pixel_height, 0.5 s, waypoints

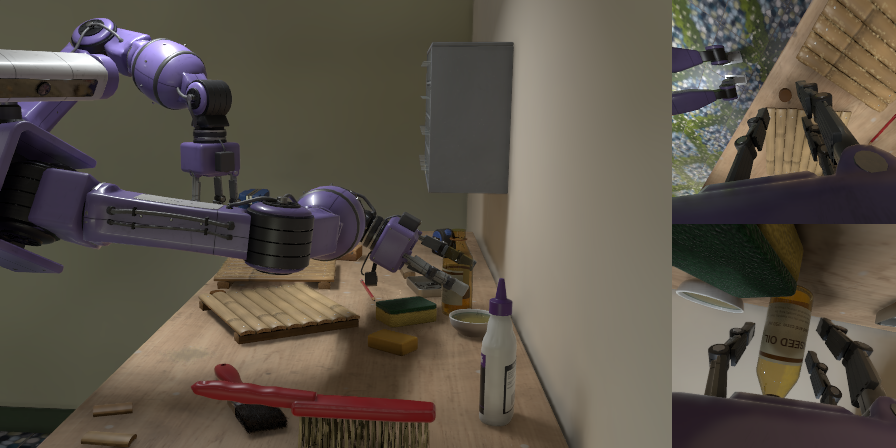R 225 349 1367, 87 47 -16, 18 0 98, 83. L -241 268 1472, 0 100 0, 75 0 66, 46. Camera 413, 0 18 98, 100 0 0

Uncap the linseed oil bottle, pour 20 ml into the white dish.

R456277067500500500506 L211226144500500500500
